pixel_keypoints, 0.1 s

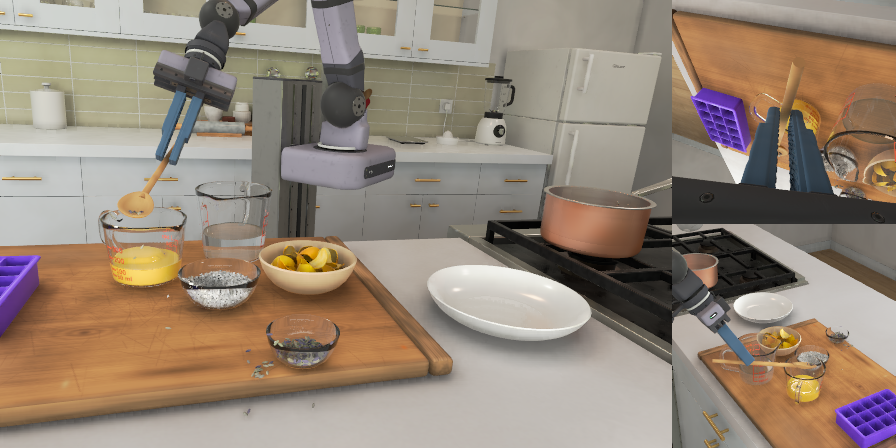R -272 -113 815, -23 92 -31, 93 31 21, 10. Camera 303, 6 -96 -27

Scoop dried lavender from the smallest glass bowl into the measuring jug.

R355291483322382491335389491
